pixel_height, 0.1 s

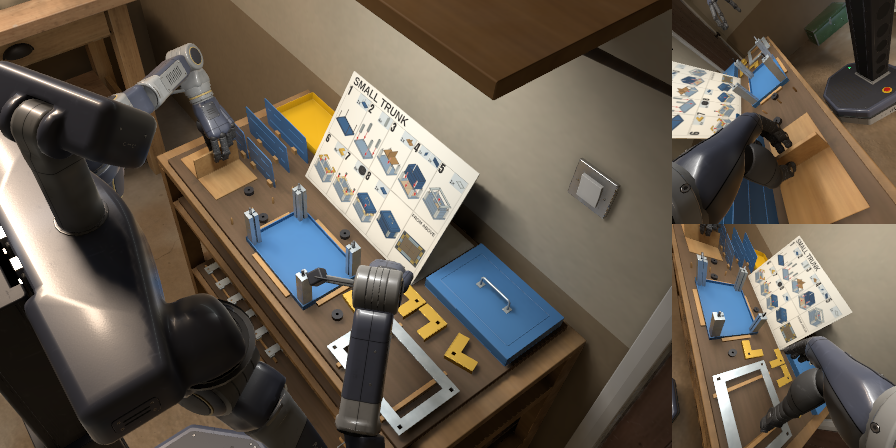R 73 1005 671, 0 100 0, 24 0 97, 96, tips 15 -12 123, 21 106 124, 4 106 125, -13 107 122, -28 104 102. L -305 1147 1221, 0 100 0, -61 0 80, 19, tips 15 -30 124, 24 -64 125, 6 -64 125, -10 -40 66, -22 -39 59. Base. Camera 1222, 0 76 65, 100 0 0

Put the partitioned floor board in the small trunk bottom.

R376303217r500500500 L215152075500500500491t500495500i500504500m500505500r500500500l500500500 B500500500
